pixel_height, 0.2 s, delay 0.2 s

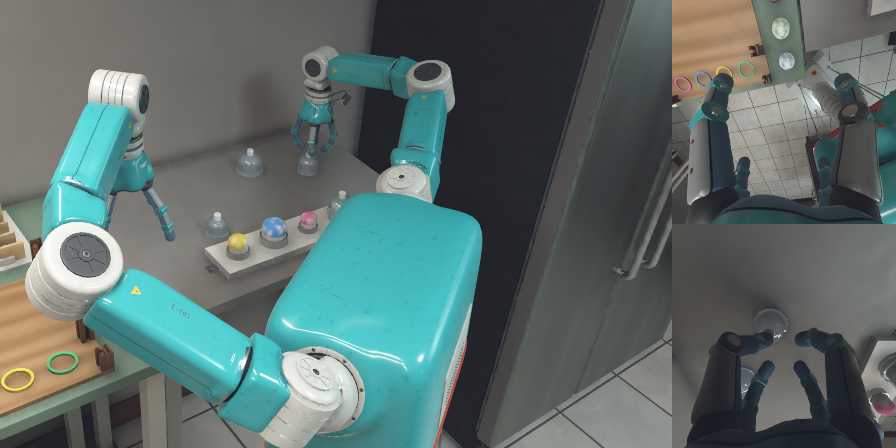R 35 941 1689, -1 100 -1, -13 -1 -99, 37, tips 0 -25 123, 25 0 123, 0 25 123, -25 0 123. L -254 722 1008, 0 100 0, 33 0 94, 126, tips 0 73 123, 73 0 123, 0 -73 123, -73 0 123. Base. Camera 1023, 5 57 82, 100 -10 0

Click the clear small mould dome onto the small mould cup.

R309142078501500500501t500500500i501500500m500501500r500500500 L127221301 B500500500
